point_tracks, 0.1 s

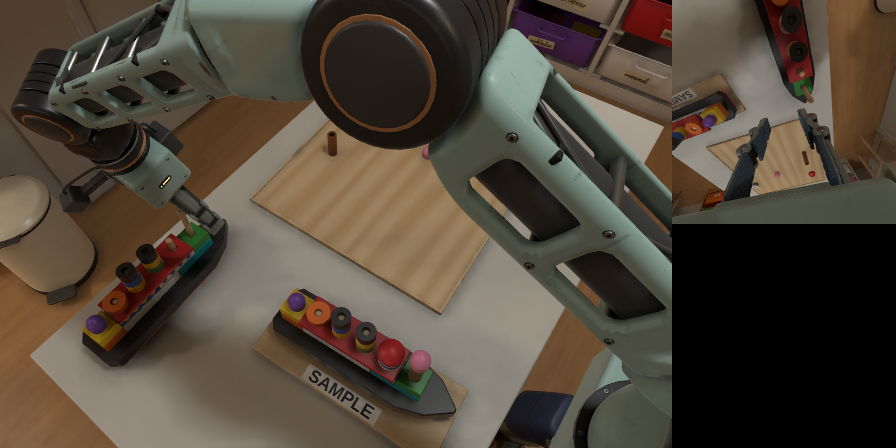R -204 -19 713, 19 35 92, -78 -52 36, 50. Base. Camera 767, -2 -55 -83
0: (152.3, 173.5, 0.603)
1: (212.4, 222.6, 0.700)
2: (180.0, 198.3, 0.725)
base: (0.000, 0.000, 0.000)

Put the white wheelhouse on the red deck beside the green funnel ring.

0: (196.7, 160.3, 0.618)
1: (248.3, 213.5, 0.712)
2: (217.6, 188.2, 0.740)
